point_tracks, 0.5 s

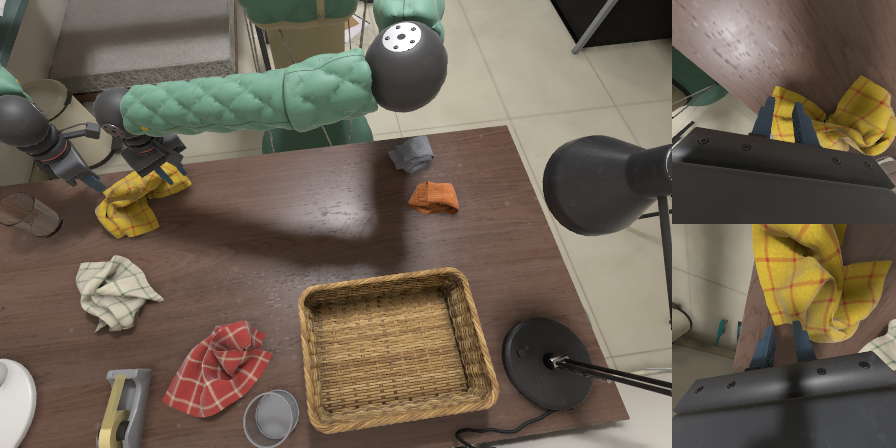R -559 -98 789, 2 40 92, 67 68 -31, 25. L -382 -117 804, 2 40 92, -73 63 -26, 26. Base. Camera 740, -1 -40 -92
0: (54.5, 150.2, 0.679)
1: (90.3, 174.8, 0.796)
2: (99.0, 187.1, 0.782)
10: (147.3, 142.4, 0.694)
11: (165.5, 179.3, 0.798)
12: (182.0, 167.9, 0.810)
base: (0.000, 0.000, 0.000)

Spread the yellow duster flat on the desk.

0: (60.8, 154.4, 0.693)
1: (95.1, 177.9, 0.810)
2: (103.7, 190.1, 0.796)
10: (148.9, 145.3, 0.705)
11: (166.6, 181.4, 0.809)
12: (182.8, 170.1, 0.821)
